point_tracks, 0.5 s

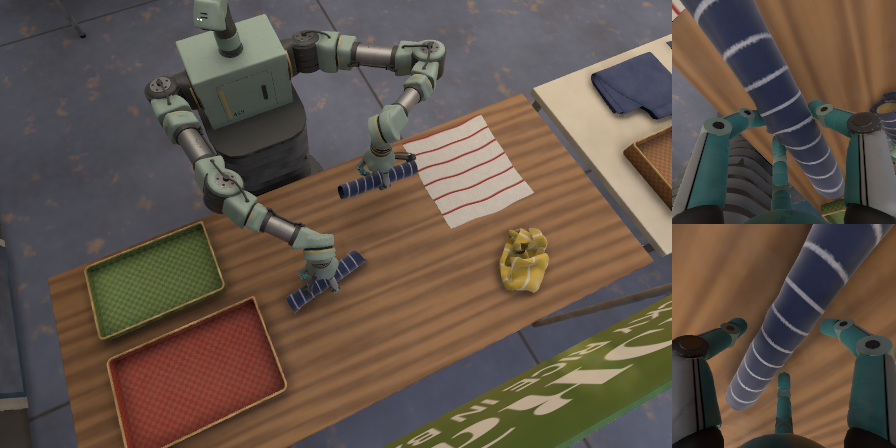R -37 159 1195, 3 43 90, -58 -73 36, 91, tips 0 -54 147, 46 27 147, -46 26 147. L 126 -149 1210, 1 40 92, 41 83 -37, 45, tips 0 39 148, 19 -18 145, -19 -18 144. Base. Camera 1203, 1 -37 -93
0: (320.5, 261.3, 1.086)
1: (333.5, 288.5, 1.175)
2: (312.9, 260.6, 1.215)
3: (0.000, -0.054, 0.147)
4: (0.046, 0.027, 0.147)
5: (-0.046, 0.026, 0.147)
10: (378.9, 153.7, 1.100)
11: (380.0, 183.6, 1.198)
12: (370.6, 167.3, 1.222)
13: (0.000, 0.039, 0.148)
14: (0.019, -0.018, 0.145)
15: (-0.019, -0.018, 0.144)
base: (0.000, 0.000, 0.000)

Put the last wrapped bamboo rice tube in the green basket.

0: (320.6, 262.1, 1.093)
1: (332.8, 288.1, 1.183)
2: (313.8, 262.4, 1.220)
3: (0.000, -0.047, 0.147)
4: (0.041, 0.024, 0.147)
5: (-0.040, 0.023, 0.147)
10: (378.9, 153.5, 1.099)
11: (378.9, 181.6, 1.200)
12: (371.7, 169.0, 1.218)
13: (0.000, 0.019, 0.142)
14: (0.011, -0.007, 0.140)
15: (-0.011, -0.006, 0.140)
